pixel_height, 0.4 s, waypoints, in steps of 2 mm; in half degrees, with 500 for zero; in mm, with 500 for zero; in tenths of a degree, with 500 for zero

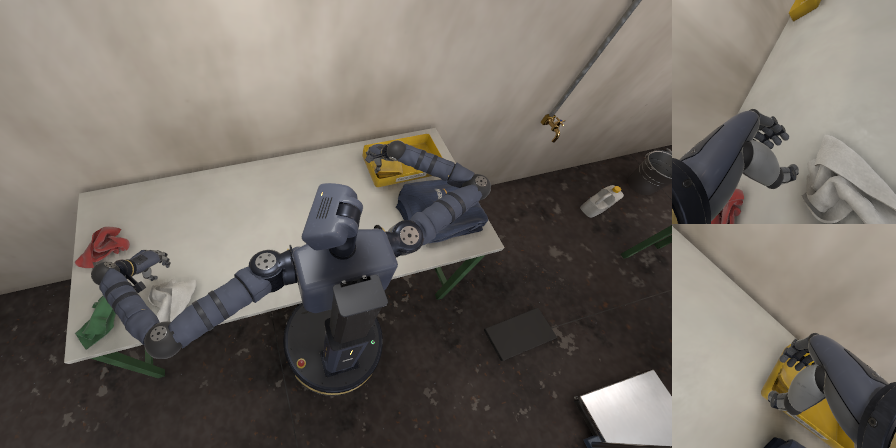R 214 1162 967, 0 100 0, -39 0 92, 49, tips 15 15 124, 21 79 125, 4 79 125, -13 79 121, -28 82 109. L -581 1207 483, 1 100 3, -48 3 -88, 41, tips 15 -19 124, 21 -75 125, 4 -75 125, -13 -75 122, -27 -77 110. Base. Camera 2170, 4 87 50, 100 -5 0

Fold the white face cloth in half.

R367171502500469500500t500500500i500500500m500499500r500500500l500500500 L147307463501532500499t500500500i500500500m500500500r500500500l500500500 B500500500
